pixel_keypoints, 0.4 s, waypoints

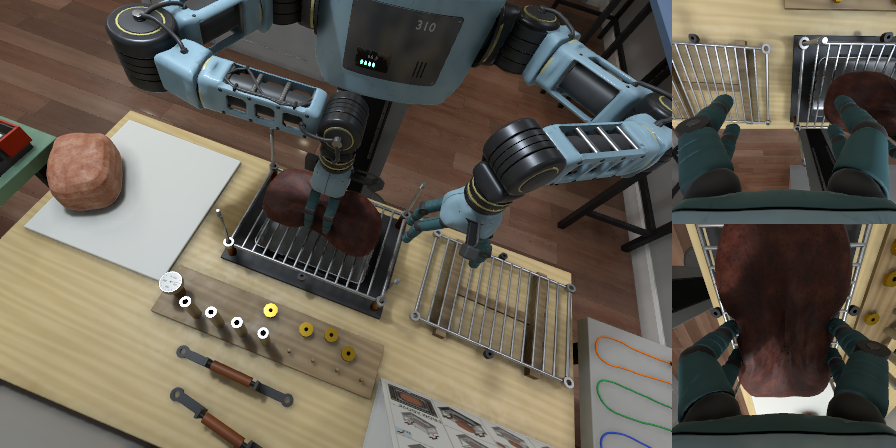R -18 -42 680, -13 48 87, -34 80 -50, 91, tips 18 -54 131, 19 54 132, -19 56 131, -19 -54 132. L 186 29 579, -14 49 86, -93 -36 5, 105, tips 18 61 131, 19 -61 131, -19 -61 131, -19 61 131. Base. Camera 744, 13 -48 -87

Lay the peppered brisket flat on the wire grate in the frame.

R495430548496455535479507548t500526500i500459497m500457497r500541497 L640468500573505501638542499i500500500m500501500r500499500 B500500500
